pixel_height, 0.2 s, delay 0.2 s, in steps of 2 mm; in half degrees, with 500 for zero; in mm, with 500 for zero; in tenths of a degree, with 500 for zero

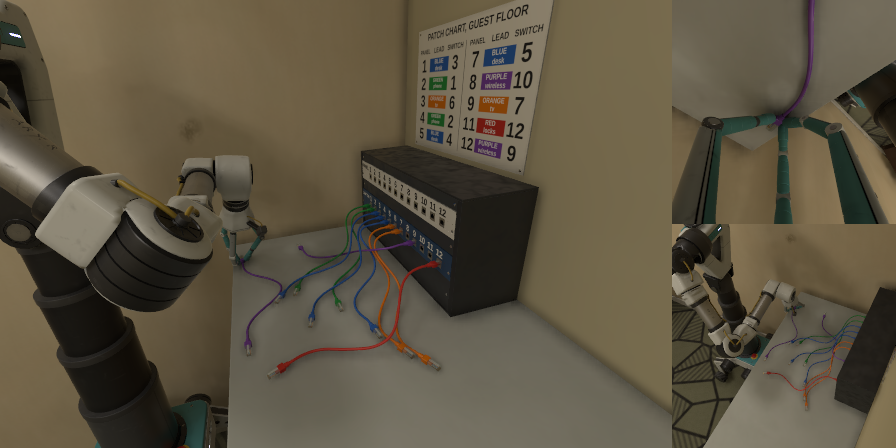R -301 430 778, -24 91 33, -87 -5 -49, 7, tips 0 -21 198, 3 2 199, -5 1 199. Base. Camera 1262, -3 40 92, 100 6 0

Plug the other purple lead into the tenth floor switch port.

R237259416500500500504t500508498i486493494m513494494 B500500500
